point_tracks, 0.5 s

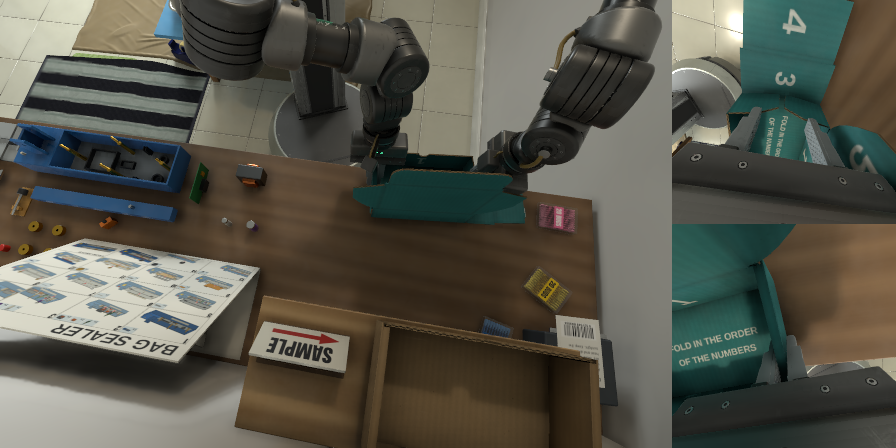R 87 -103 696, 1 53 85, -100 -7 6, 9. L 296 -81 637, -11 25 96, -14 95 -27, 59. Base. Camera 1456, -3 -26 -97
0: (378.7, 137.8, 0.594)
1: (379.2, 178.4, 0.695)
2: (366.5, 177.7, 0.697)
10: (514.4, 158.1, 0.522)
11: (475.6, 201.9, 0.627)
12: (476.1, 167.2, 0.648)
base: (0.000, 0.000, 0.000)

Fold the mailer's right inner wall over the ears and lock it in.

0: (370.3, 134.3, 0.596)
1: (369.5, 175.3, 0.697)
2: (360.7, 174.5, 0.698)
10: (515.8, 138.6, 0.510)
11: (475.5, 184.4, 0.615)
12: (479.8, 155.7, 0.634)
